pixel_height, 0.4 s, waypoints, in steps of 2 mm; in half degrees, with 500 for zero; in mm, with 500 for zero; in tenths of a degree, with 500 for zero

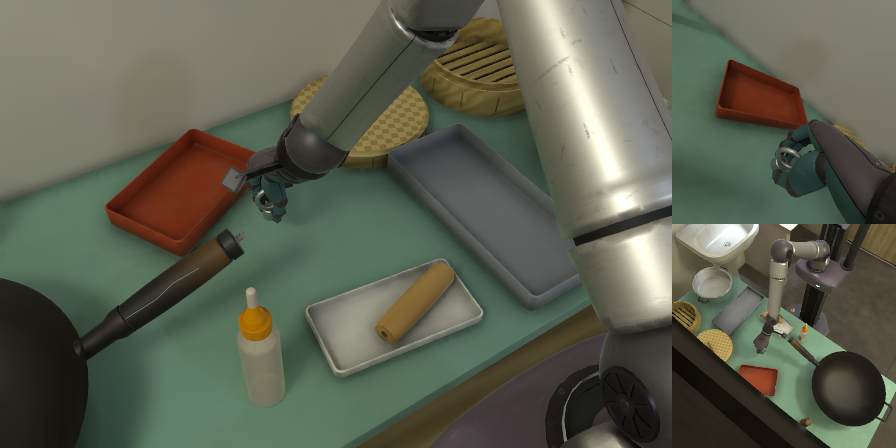R -94 694 663, -1 100 -1, -53 0 85, 12, tips 15 32 124, 23 61 125, 6 58 125, -10 43 56, -22 42 51. Base. Camera 1620, 0 74 67, 100 -1 0

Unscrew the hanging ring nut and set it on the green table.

R273225443501500499488t501515495i498489496m500496498r500500500l501499501 B500500500
